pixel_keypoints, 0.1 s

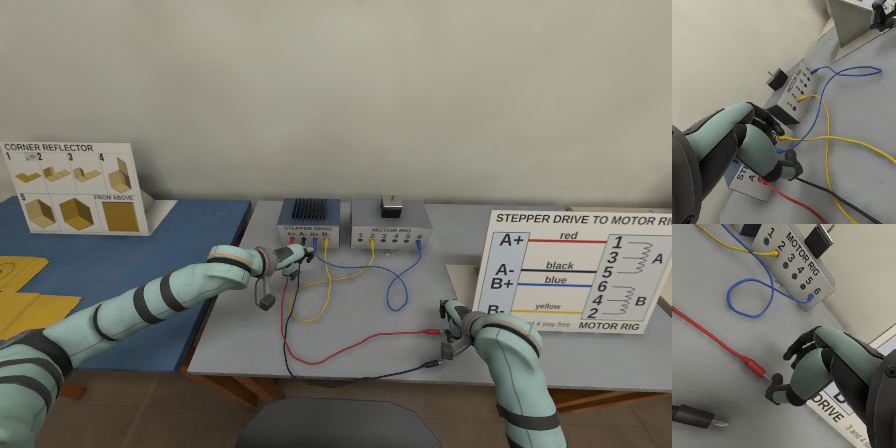R 260 243 556, 0 71 71, 6 -71 70, 14, tips 14 21 91, 14 58 92, 5 37 62. L -80 108 578, 21 52 83, -65 71 -28, 14, tips 14 -21 90, 14 -58 92, 5 -36 62. Base. Camera 599, 0 -70 -71

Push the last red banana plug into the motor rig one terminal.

R625616501608661501604640501t500500500m500499500 L448531500464569502471557498t500500500i500500500m500500500 B500500500
